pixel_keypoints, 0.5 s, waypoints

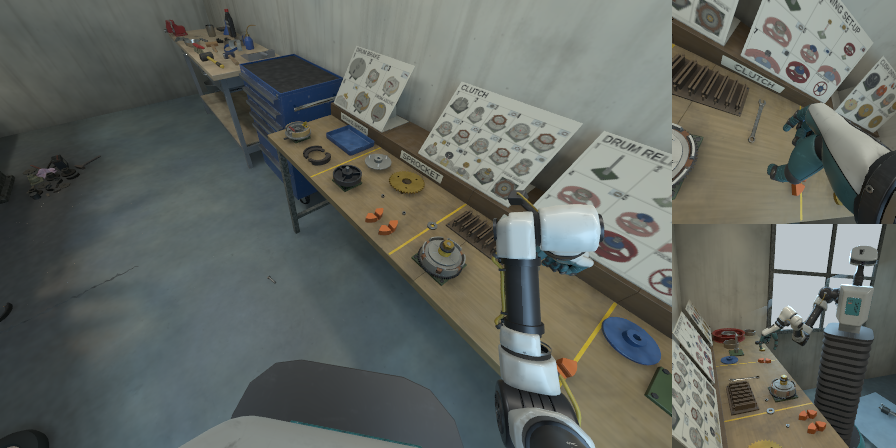R 464 99 562, 0 66 75, 95 -25 21, 40, tips 15 9 124, 15 84 125, 6 43 74, -10 40 66, -21 39 59. Base. Camera 678, 0 -66 -75

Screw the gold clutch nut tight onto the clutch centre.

R748520470695575472717560479t499499500i500500500m500500500r500500500l501500500 B500500500
